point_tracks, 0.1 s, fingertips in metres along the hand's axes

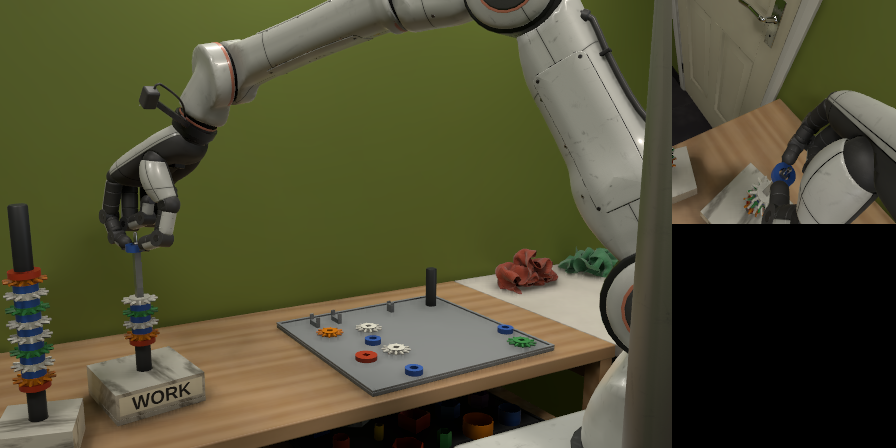R -294 41 979, -7 100 0, -82 -6 57, 13, tips 25 41 155, 25 87 157, 9 63 94, -14 60 83, -30 58 75. Base. Camera 448, -1 -98 -19
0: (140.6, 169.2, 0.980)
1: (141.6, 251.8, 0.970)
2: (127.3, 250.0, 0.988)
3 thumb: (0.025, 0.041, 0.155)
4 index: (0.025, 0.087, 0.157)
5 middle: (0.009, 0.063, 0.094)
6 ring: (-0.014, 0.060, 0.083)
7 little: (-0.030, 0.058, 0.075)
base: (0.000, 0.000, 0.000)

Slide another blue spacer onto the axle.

0: (141.3, 181.7, 0.982)
1: (139.4, 263.8, 0.976)
2: (130.7, 262.6, 0.988)
3 thumb: (0.025, 0.044, 0.153)
4 index: (0.025, 0.084, 0.156)
